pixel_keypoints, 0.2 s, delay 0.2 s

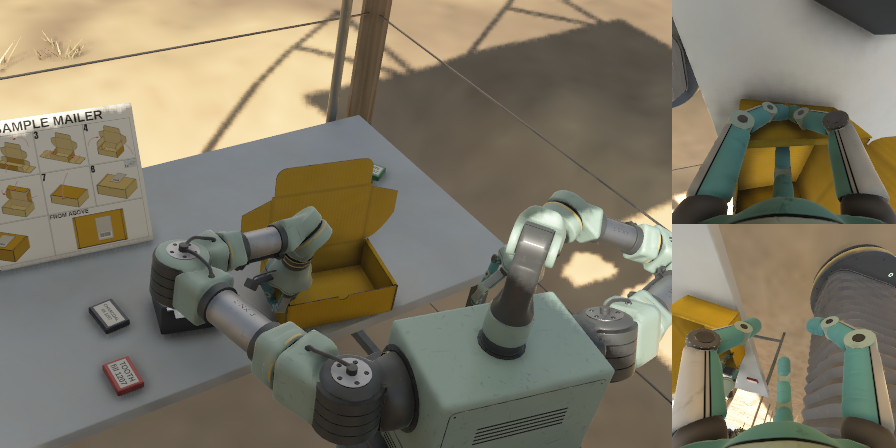R 301 143 1735, -45 66 60, 7 70 -71, 59, tips 0 -38 146, 32 19 147, -32 19 146. L -118 157 1801, -27 61 75, -86 -50 9, 4, tips 0 11 145, 6 3 142, -10 -9 146. Base. Camera 1291, 12 -78 -62

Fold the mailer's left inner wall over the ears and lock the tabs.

R688549500648583501656633499t500500500i500500500m500500500 L454564500435610500445619500t500486492i482504488m518516487 B500500500
